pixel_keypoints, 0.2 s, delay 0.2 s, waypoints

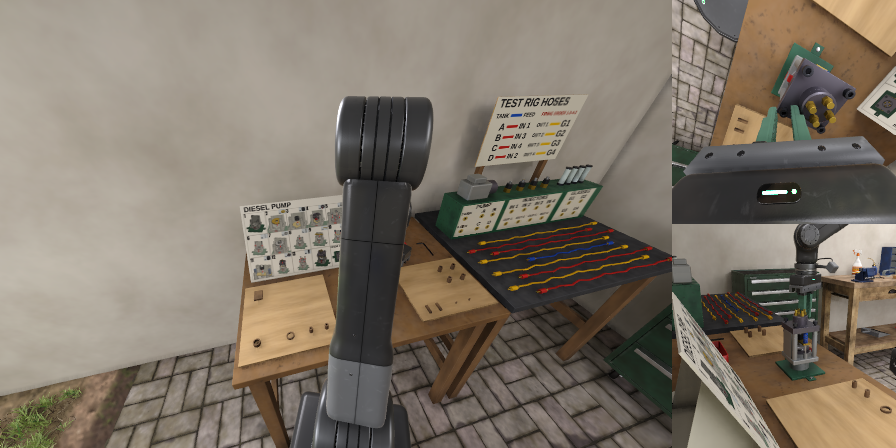R 160 154 743, 0 84 55, -72 -38 58, 19. Base. Camera 700, 0 -84 -55

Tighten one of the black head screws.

R554526500552573509546569491 B500500500
